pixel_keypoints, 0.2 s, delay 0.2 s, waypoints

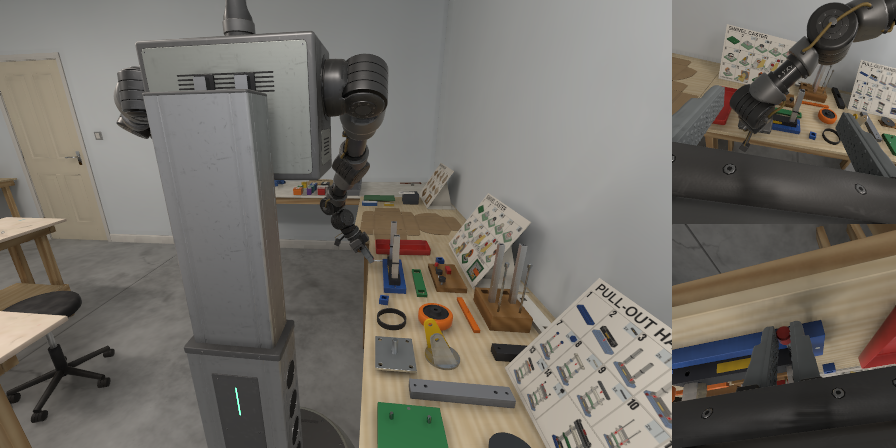R 146 146 1261, 58 79 20, 12 -32 94, 14. L -212 -216 1140, 98 17 -8, -13 33 -94, 110. Base. Camera 1353, -2 -94 -33

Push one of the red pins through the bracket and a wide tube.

R520518499536553505537550494 L414407500438418499449411500 B499500500
